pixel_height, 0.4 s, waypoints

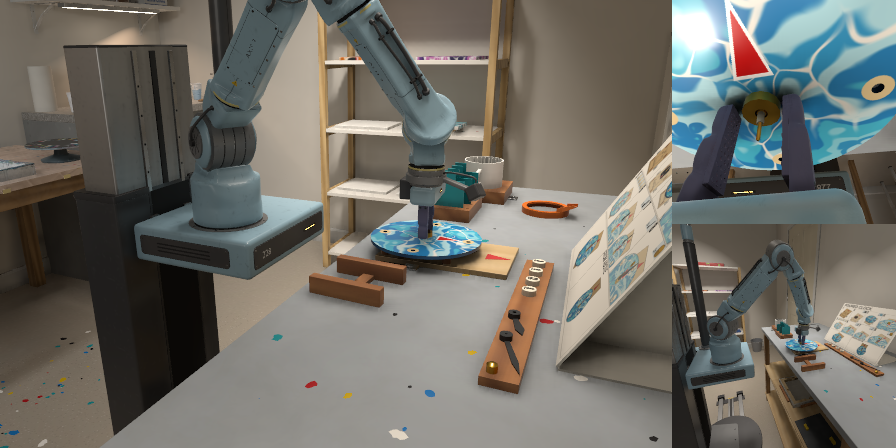R 153 317 945, -1 100 1, -37 0 -93, 33. Base. Camera 364, 0 30 95, 100 1 0

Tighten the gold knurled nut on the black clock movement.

R423229048500499500467 B500500500
